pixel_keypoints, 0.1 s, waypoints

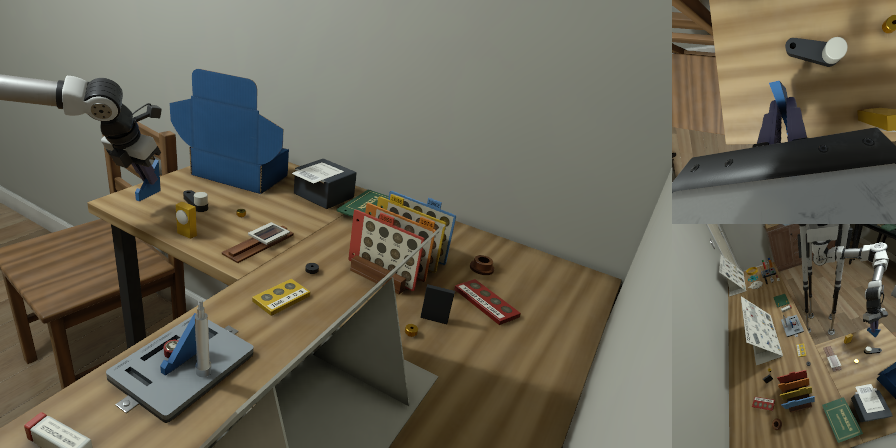R -427 -107 1213, 12 61 79, 90 27 -34, 9. Base. Camera 606, 9 -88 -48

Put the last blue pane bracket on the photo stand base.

R290372443310431446317435448 B500500500
